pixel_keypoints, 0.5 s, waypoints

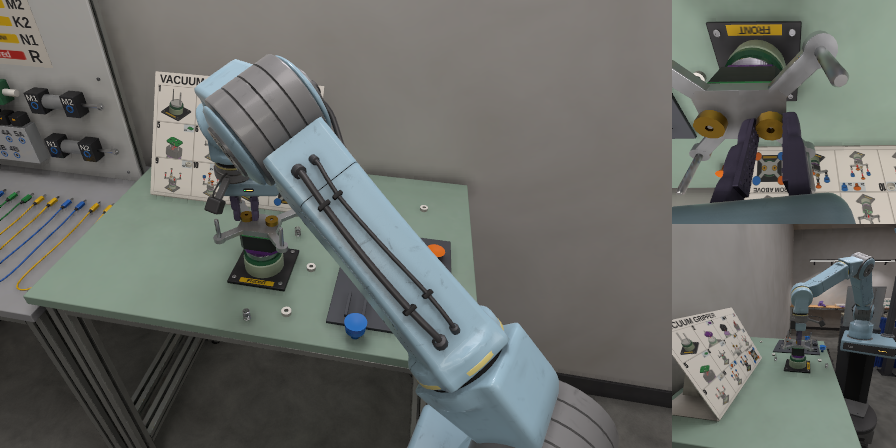R -183 -20 843, -3 78 63, -100 0 -4, 22. Base. Camera 651, 2 -78 -62

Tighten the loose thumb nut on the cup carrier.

R401398508411485495405471523 B500500500
